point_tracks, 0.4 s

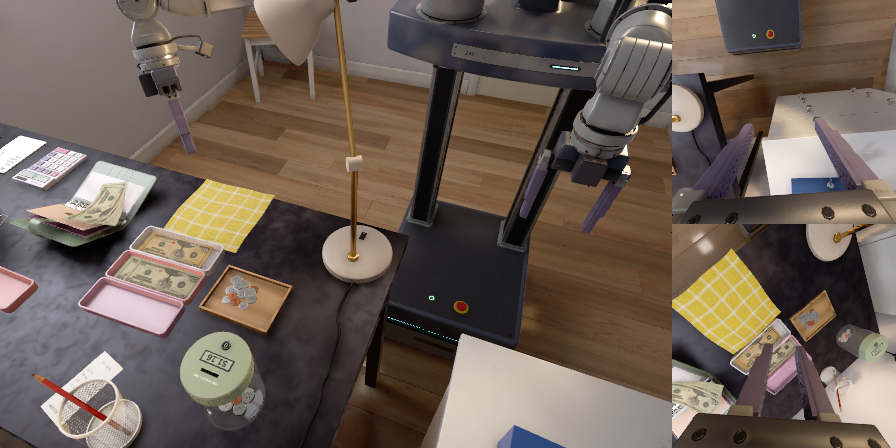R -274 -147 759, 17 87 46, 41 36 -84, 29. L 344 -12 634, 2 68 73, 93 26 -27, 80. Camera 1443, -2 -68 -73
0: (164.4, 77.2, 0.704)
1: (186.6, 141.3, 0.779)
2: (189.4, 146.5, 0.738)
10: (588.7, 153.3, 0.547)
11: (590.8, 223.8, 0.621)
12: (521.8, 207.5, 0.648)

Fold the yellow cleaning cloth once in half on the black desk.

0: (164.4, 77.2, 0.703)
1: (187.3, 141.7, 0.778)
2: (189.5, 146.7, 0.736)
10: (587.3, 149.4, 0.552)
11: (589.3, 219.7, 0.626)
12: (521.0, 203.6, 0.654)
